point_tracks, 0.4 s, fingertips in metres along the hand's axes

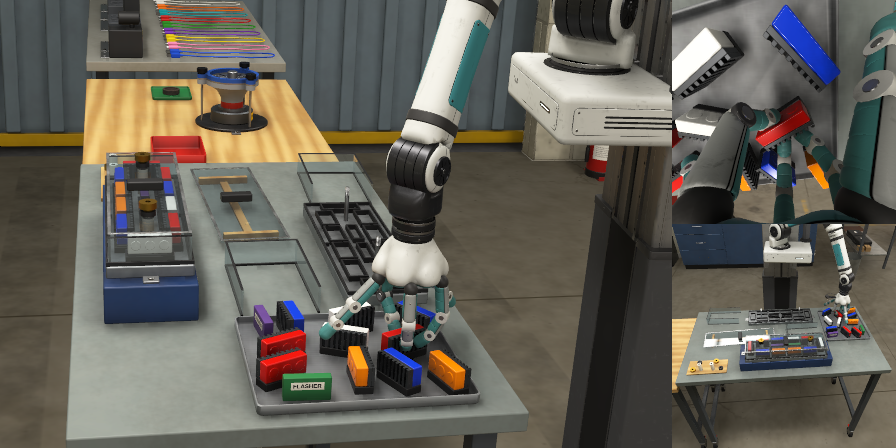R 98 156 1589, -5 94 35, 57 31 -76, 25, tips 0 -21 147, 111 -36 131, 12 17 147, -12 17 147, -112 -37 130. Base. Camera 1583, 5 -94 -35
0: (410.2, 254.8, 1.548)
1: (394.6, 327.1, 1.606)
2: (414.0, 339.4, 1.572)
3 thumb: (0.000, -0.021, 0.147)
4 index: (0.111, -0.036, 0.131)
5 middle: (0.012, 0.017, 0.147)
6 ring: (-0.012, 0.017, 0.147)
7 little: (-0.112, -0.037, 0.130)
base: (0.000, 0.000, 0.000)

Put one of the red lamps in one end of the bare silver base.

0: (410.1, 253.6, 1.548)
1: (397.8, 328.0, 1.600)
2: (410.4, 335.9, 1.578)
3 thumb: (0.000, -0.002, 0.136)
4 index: (0.101, -0.033, 0.139)
5 middle: (0.003, 0.004, 0.138)
6 ring: (-0.004, 0.004, 0.138)
7 little: (-0.101, -0.033, 0.139)
